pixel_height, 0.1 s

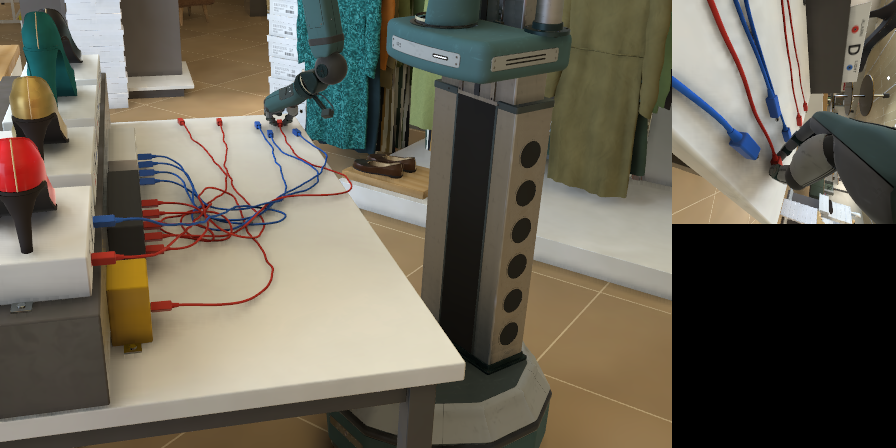R -130 614 1997, -8 76 65, -99 -1 -11, 1, tips 15 35 124, 16 58 125, 6 43 72. Base. Camera 628, 1 41 91, 100 -2 0

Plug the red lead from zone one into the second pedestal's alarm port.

R279120015500500500499t502515495i503484493m500500497 B500500500
